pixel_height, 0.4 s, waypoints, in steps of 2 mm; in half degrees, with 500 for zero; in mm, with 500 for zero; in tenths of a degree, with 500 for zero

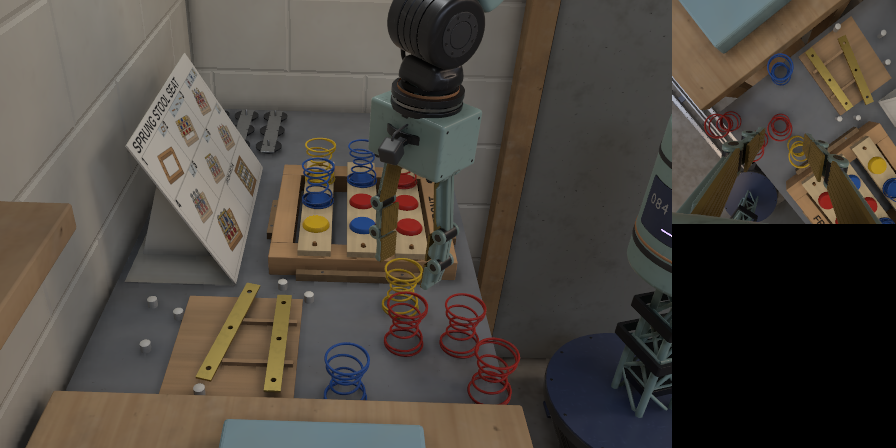R 119 566 778, -1 100 1, -69 -1 72, 75. Base. Camera 1575, 1 55 84, 100 -2 0

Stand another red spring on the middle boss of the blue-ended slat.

R409278488498500499500 B500500500
